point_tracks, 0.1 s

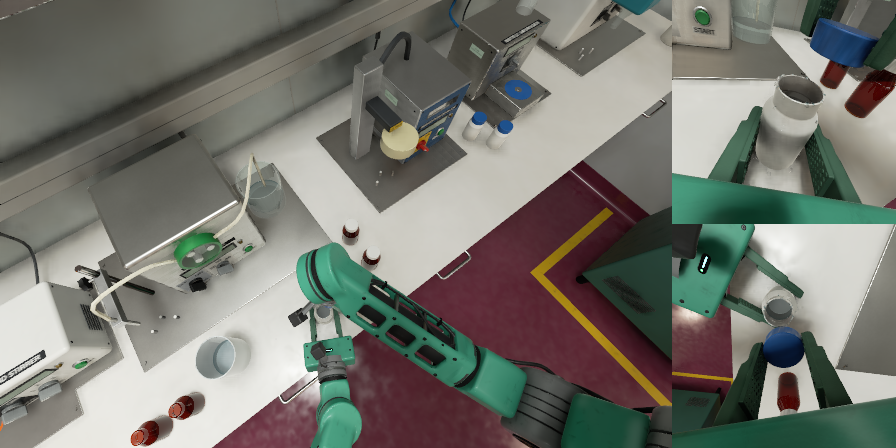R -14 171 698, 0 39 92, -85 -48 20, 40. L -32 211 767, -15 -75 64, 99 -15 6, 46. Base. Camera 821, 0 -39 -92
0: (327.8, 287.5, 0.587)
1: (340.1, 304.6, 0.692)
2: (318.0, 290.9, 0.704)
10: (328.8, 356.0, 0.691)
11: (335.0, 304.6, 0.769)
12: (309.1, 309.0, 0.765)
base: (0.000, 0.000, 0.000)

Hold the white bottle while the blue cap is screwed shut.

0: (327.9, 287.5, 0.587)
1: (337.9, 303.3, 0.693)
2: (320.2, 292.3, 0.702)
10: (328.8, 356.2, 0.691)
11: (332.7, 305.1, 0.769)
12: (311.5, 308.7, 0.765)
